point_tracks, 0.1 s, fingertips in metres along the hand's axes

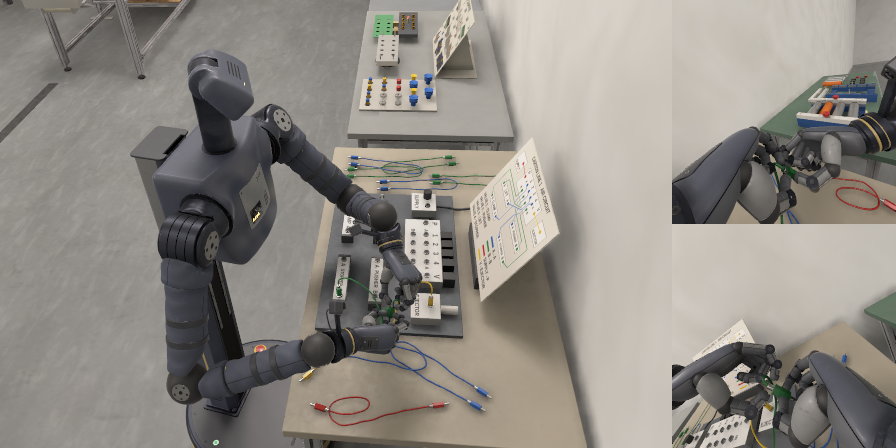R 132 210 1342, 37 -37 85, 92 25 -29, 2, tips 17 34 106, 18 57 108, 6 45 63, -10 43 56, -22 42 51. L 133 197 1330, -17 96 22, -64 -28 72, 6, tips 17 -32 106, 18 -63 108, 6 -43 75, -9 -40 65, -22 -39 58. Base. Camera 1250, -4 -75 -66
0: (375.3, 339.7, 1.240)
1: (386.7, 310.6, 1.345)
2: (395.5, 313.3, 1.339)
3 thumb: (0.017, 0.034, 0.106)
4 index: (0.018, 0.057, 0.108)
5 middle: (0.006, 0.045, 0.063)
6 ring: (-0.010, 0.043, 0.056)
7 little: (-0.022, 0.042, 0.051)
10: (402.2, 258.9, 1.304)
11: (388.1, 305.3, 1.340)
12: (396.0, 309.6, 1.321)
13 thumb: (0.017, -0.032, 0.106)
14 index: (0.018, -0.063, 0.108)
15 middle: (0.006, -0.043, 0.075)
16 ring: (-0.009, -0.040, 0.065)
17 little: (-0.022, -0.039, 0.058)
base: (0.000, 0.000, 0.000)

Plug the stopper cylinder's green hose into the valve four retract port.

0: (375.3, 339.6, 1.240)
1: (387.1, 310.6, 1.345)
2: (395.2, 313.1, 1.339)
3 thumb: (0.018, 0.040, 0.104)
4 index: (0.020, 0.048, 0.102)
5 middle: (0.006, 0.045, 0.062)
6 ring: (-0.011, 0.042, 0.057)
7 little: (-0.021, 0.041, 0.051)
10: (402.3, 257.9, 1.304)
11: (388.2, 304.3, 1.340)
12: (396.2, 308.7, 1.321)
13 thumb: (0.017, -0.032, 0.107)
14 index: (0.018, -0.062, 0.108)
15 middle: (0.006, -0.044, 0.076)
16 ring: (-0.010, -0.040, 0.066)
17 little: (-0.022, -0.039, 0.059)
